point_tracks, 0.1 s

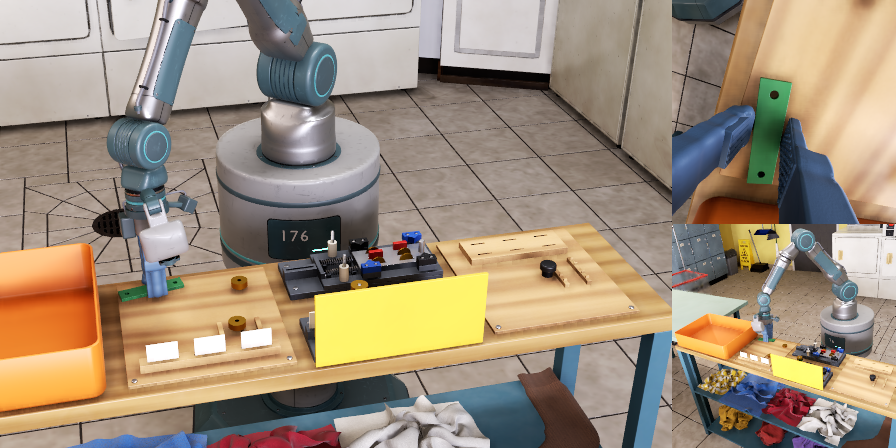R -295 105 1680, 5 93 36, 32 33 -89, 29. Base. Camera 1725, 0 -87 -48
0: (147.4, 219.0, 1.637)
1: (153.3, 281.3, 1.702)
2: (158.0, 292.8, 1.658)
base: (0.000, 0.000, 0.000)

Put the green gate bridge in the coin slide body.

0: (146.7, 215.3, 1.648)
1: (153.0, 277.2, 1.714)
2: (155.6, 288.8, 1.669)
